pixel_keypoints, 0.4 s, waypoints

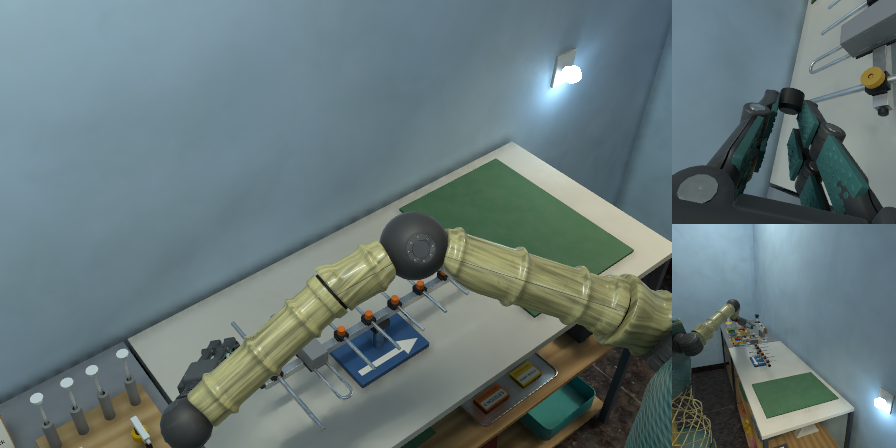R -217 249 1517, 13 -36 92, 26 91 32, 20. Base. Camera 2231, 0 -75 -67

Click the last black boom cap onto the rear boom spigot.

R370739502386681504390695499 B500500522
